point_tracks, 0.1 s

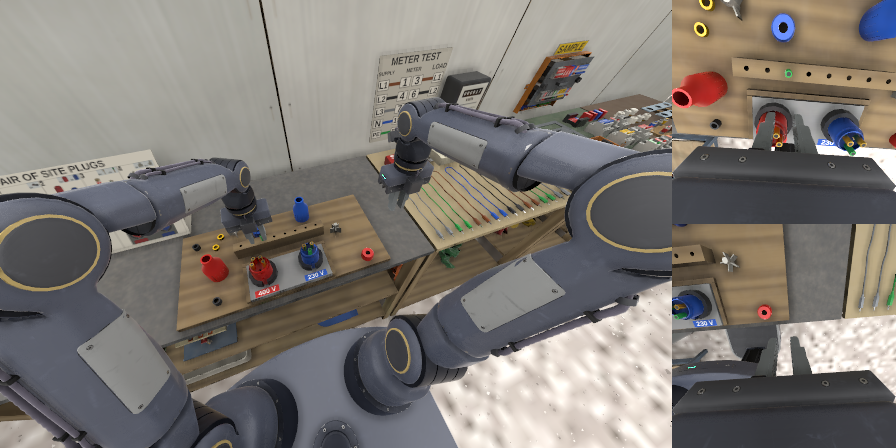R 158 -52 587, 0 62 78, 94 -27 21, 17. L -224 38 640, 0 62 78, 94 -27 21, 24. Base. Camera 677, 0 -62 -78
0: (406.9, 165.4, 0.493)
1: (389.2, 204.8, 0.583)
2: (401.6, 201.3, 0.591)
10: (243.1, 208.0, 0.546)
11: (264.3, 234.2, 0.644)
12: (248.8, 238.5, 0.635)
base: (0.000, 0.000, 0.000)

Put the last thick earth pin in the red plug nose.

0: (406.9, 165.4, 0.493)
1: (389.2, 204.8, 0.583)
2: (401.5, 201.4, 0.591)
10: (243.8, 201.0, 0.574)
11: (264.0, 227.1, 0.672)
12: (249.1, 231.1, 0.663)
